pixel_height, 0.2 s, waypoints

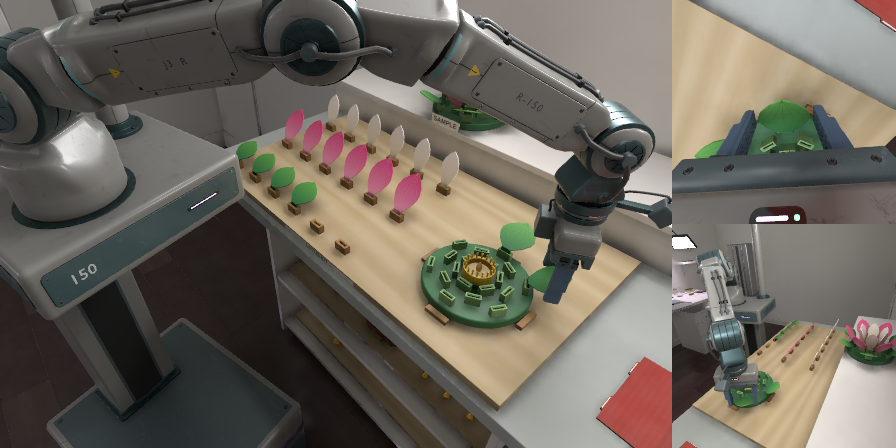R 306 476 453, 0 100 0, -34 0 -94, 65. Base. Camera 549, -1 63 77, 100 2 0

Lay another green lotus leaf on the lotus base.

R554267091500500500500 B500500500
